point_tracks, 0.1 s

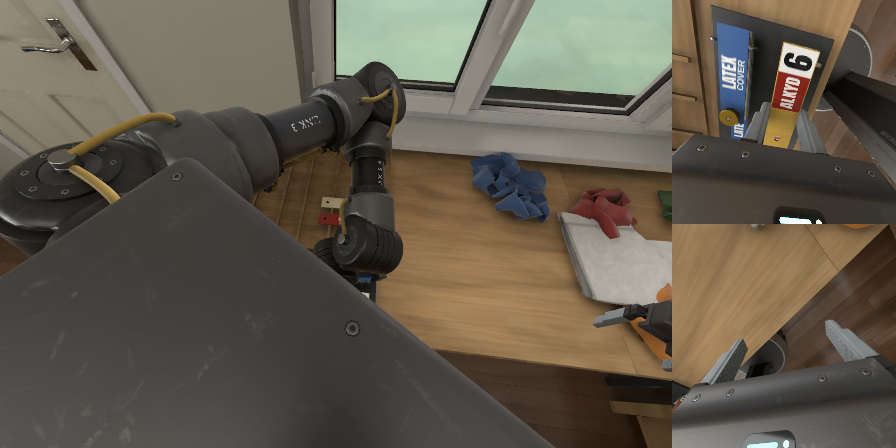R 573 228 520, 0 50 87, 77 56 -32, 110. L -1 171 639, 0 50 87, -12 86 -49, 37. Head 40 60. Camera 1459, 0 -50 -87
0: (709.0, 332.3, 0.416)
1: (597.7, 319.0, 0.541)
2: (673.7, 366.3, 0.499)
10: (334.6, 279.5, 0.535)
11: (333.3, 307.8, 0.625)
12: (336.2, 283.8, 0.653)
head: (0.697, 1.049)

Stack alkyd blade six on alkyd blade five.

0: (708.8, 332.2, 0.416)
1: (597.5, 318.9, 0.541)
2: (673.6, 366.3, 0.499)
10: (336.2, 286.5, 0.538)
11: (334.8, 311.8, 0.630)
12: (337.2, 291.6, 0.654)
head: (0.695, 1.048)
